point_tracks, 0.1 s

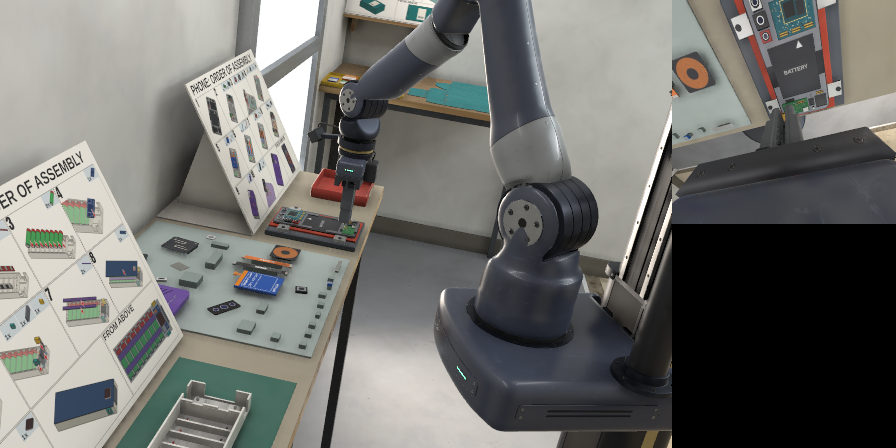R 18 -17 1421, -14 91 38, 18 -35 92, 7. Base. Camera 584, 14 -91 -39
0: (354.1, 153.7, 1.375)
1: (343.2, 216.4, 1.408)
2: (345.6, 211.6, 1.433)
base: (0.000, 0.000, 0.000)

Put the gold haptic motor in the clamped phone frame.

0: (356.1, 151.5, 1.410)
1: (345.7, 212.6, 1.444)
2: (347.7, 208.2, 1.467)
